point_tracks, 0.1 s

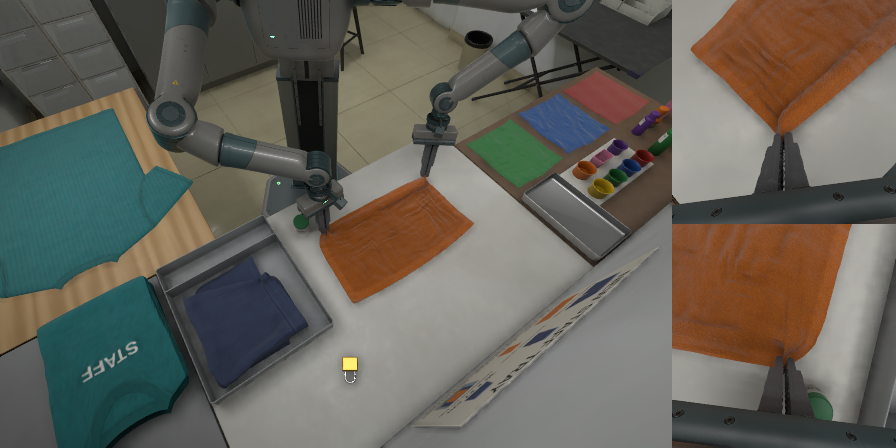R -38 12 1039, 4 58 81, -81 49 -31, 5. L 305 -178 1139, -2 72 69, -100 -4 1, 4. Base. Camera 1715, 1 -52 -85
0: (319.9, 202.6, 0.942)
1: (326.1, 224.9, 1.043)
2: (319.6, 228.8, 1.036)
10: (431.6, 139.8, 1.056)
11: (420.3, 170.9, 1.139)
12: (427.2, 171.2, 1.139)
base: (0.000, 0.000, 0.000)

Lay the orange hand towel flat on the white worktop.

0: (319.0, 203.0, 0.941)
1: (330.4, 222.1, 1.049)
2: (313.6, 232.2, 1.029)
10: (431.7, 139.7, 1.056)
11: (415.1, 170.5, 1.139)
12: (432.5, 171.3, 1.139)
